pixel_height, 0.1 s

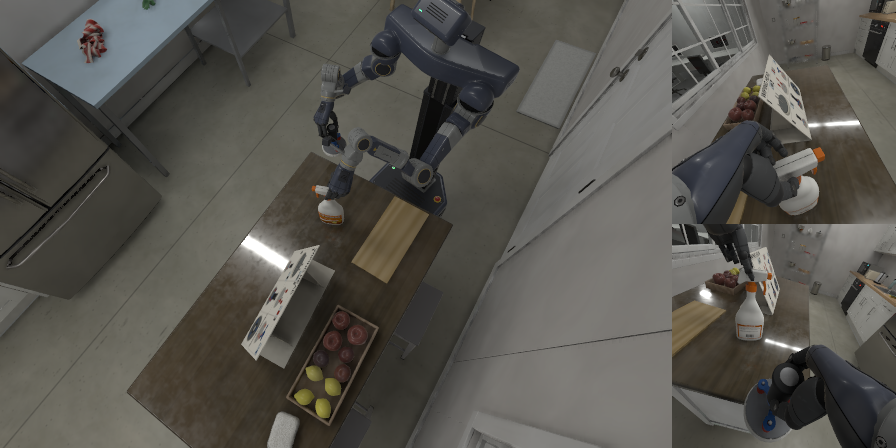R -88 1235 947, 28 93 -25, -65 -1 -76, 27, tips 16 25 124, 24 67 125, 5 67 125, -10 43 56, -22 42 50. L -99 1166 632, -41 91 8, 19 0 98, 20, tips 16 -21 124, 16 -70 125, 6 -43 73, -10 -40 65, -21 -39 59. Base. Camera 1425, -5 92 39, 100 6 0

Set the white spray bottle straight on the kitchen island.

R331133190500500500485t503541482i497479492m500481492r500500500l500500500 L327191259500500500508t500505501i499493501m500500501r500500500l500500501 B500500500
